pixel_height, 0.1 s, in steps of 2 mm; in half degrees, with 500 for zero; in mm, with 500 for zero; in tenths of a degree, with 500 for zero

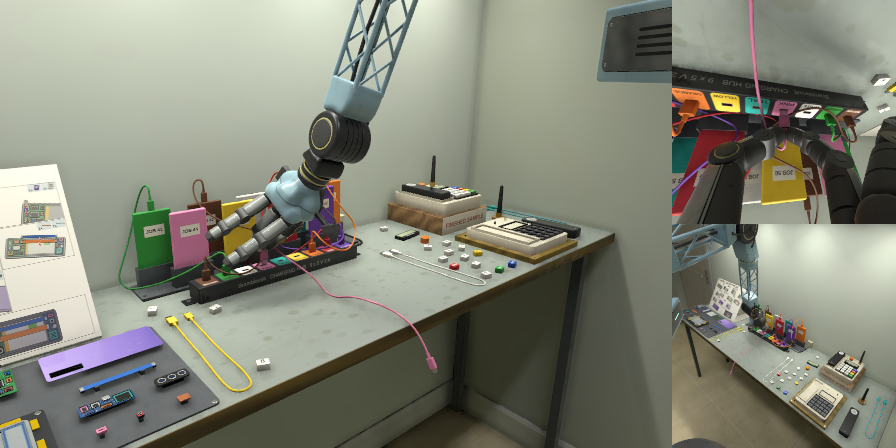R -138 324 944, -52 79 31, -61 -10 -79, 0, tips 0 -11 175, 30 124 158, 0 12 178, -30 128 154. Base. Camera 1231, 0 29 96, 100 0 0

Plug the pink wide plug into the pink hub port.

R266242452500500499501t500507497i500502498m500491496r500501499 B500500500
